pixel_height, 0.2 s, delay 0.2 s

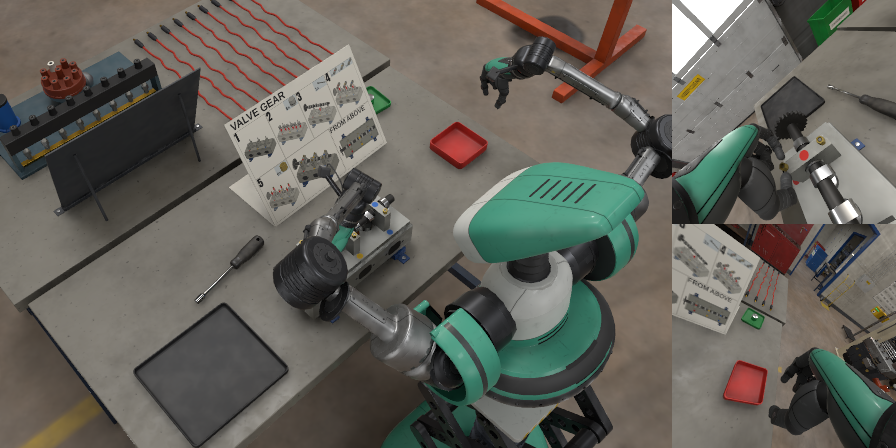R 364 1154 1266, 0 100 -1, -43 1 90, 22, tips 15 21 124, 16 72 125, 6 44 74, -10 40 66, -21 39 60. L -53 1249 842, 1 100 0, 76 -1 65, 9, tips 17 -29 107, 19 -64 108, 7 -44 67, -10 -41 59, -22 -40 53. Base. Camera 1404, -1 80 61, 100 2 0

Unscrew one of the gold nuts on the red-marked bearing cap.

R491096251500500500500t500500500i500500500m500500500r500500500l500500500 L320262155501605500499t501499499i499500500m499500507r500501506l501501505 B500500500
